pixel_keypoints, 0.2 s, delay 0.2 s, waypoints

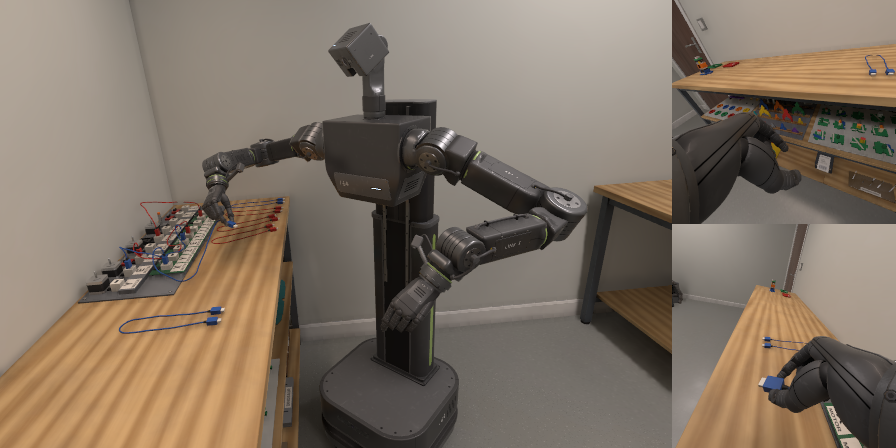R -313 -7 1150, 46 89 6, -36 25 -90, 7, tips 13 25 105, 13 51 106, 5 37 56, -8 35 50, -18 34 45. L 111 198 802, -30 73 62, 65 -31 69, 17, tips 12 -19 104, 13 -60 105, 5 -36 62, -8 -34 56, -18 -33 50. Base. Camera 526, -6 -93 -36

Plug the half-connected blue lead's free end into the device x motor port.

R355410460369471472365473477t501509498i501491497m500500498r500500500l500500499 L579588500558639498550650503t500500501i500500500m500501499r500500500l500500500 B500500500
